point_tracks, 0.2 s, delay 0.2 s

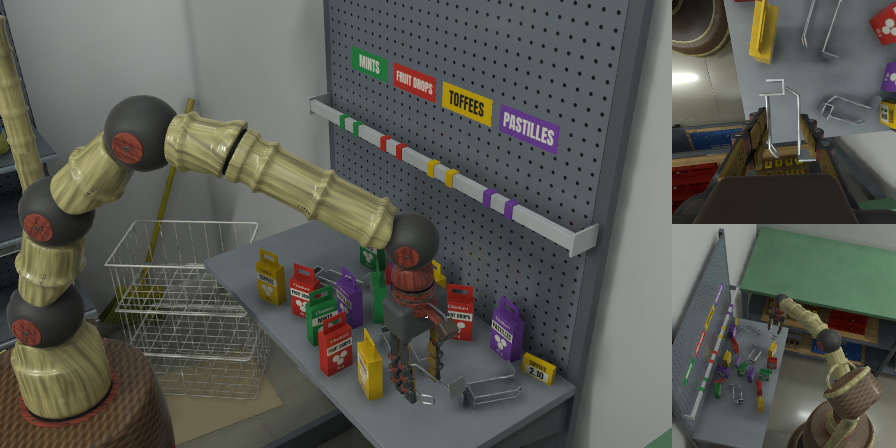R 138 253 1177, 11 83 55, 84 -38 40, 47. Base. Camera 924, -4 -86 -51
0: (415.4, 322.2, 1.111)
1: (402.7, 386.4, 1.163)
2: (434.7, 367.8, 1.190)
base: (0.000, 0.000, 0.000)

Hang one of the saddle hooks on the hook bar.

0: (397.9, 256.6, 1.116)
1: (404.9, 324.3, 1.164)
2: (434.8, 308.0, 1.174)
